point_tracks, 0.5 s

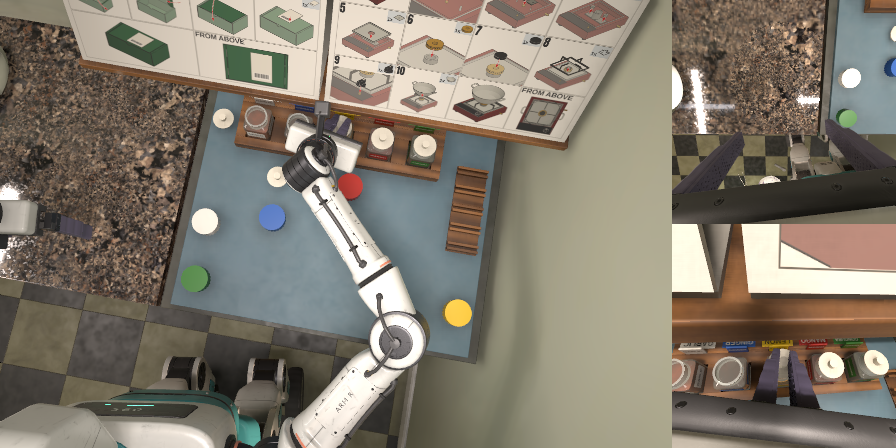R 10 -207 1038, 22 -46 86, 93 36 -5, 14. L -506 12 884, -1 15 99, 100 2 0, 128. Base. Camera 1158, 1 -15 -99
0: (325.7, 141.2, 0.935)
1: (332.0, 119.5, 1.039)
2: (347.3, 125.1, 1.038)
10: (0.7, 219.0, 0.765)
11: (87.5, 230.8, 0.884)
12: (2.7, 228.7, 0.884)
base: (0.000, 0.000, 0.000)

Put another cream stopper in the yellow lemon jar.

0: (326.1, 144.1, 0.951)
1: (335.4, 123.7, 1.055)
2: (344.3, 127.0, 1.054)
